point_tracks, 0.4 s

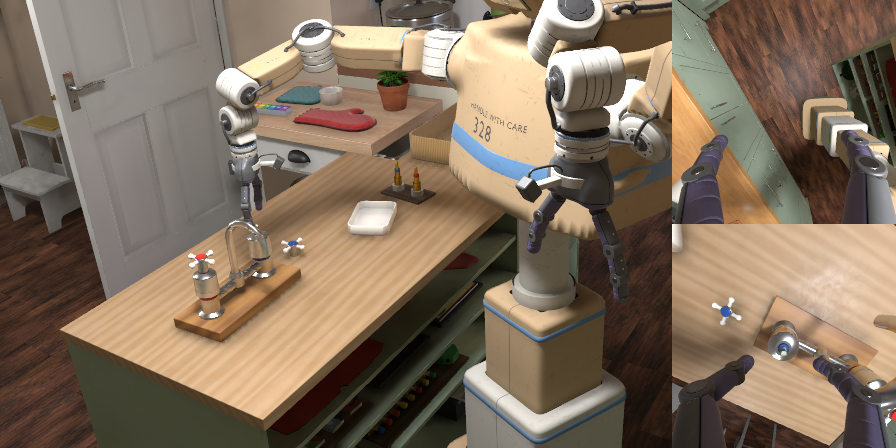R -189 -25 1913, 10 88 46, -15 47 -87, 68, tips 0 -43 146, 0 42 146. L 293 51 1009, 8 89 44, -49 -35 80, 126, tips 0 75 146, 0 -74 147. Base. Camera 1015, -10 -89 -45
0: (245.7, 164.9, 1.858)
1: (257.7, 203.9, 1.951)
2: (248.9, 221.1, 1.875)
3: (0.000, -0.043, 0.146)
4: (0.000, 0.042, 0.146)
10: (579.1, 174.7, 0.956)
11: (533.7, 242.7, 1.068)
12: (619.7, 289.7, 0.951)
13: (0.000, 0.075, 0.146)
14: (0.000, -0.074, 0.147)
base: (0.000, 0.000, 0.000)

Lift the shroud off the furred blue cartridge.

0: (246.8, 170.2, 1.865)
1: (258.6, 208.8, 1.958)
2: (250.0, 226.1, 1.881)
10: (579.0, 174.7, 0.956)
11: (533.8, 242.7, 1.067)
12: (619.7, 289.7, 0.950)
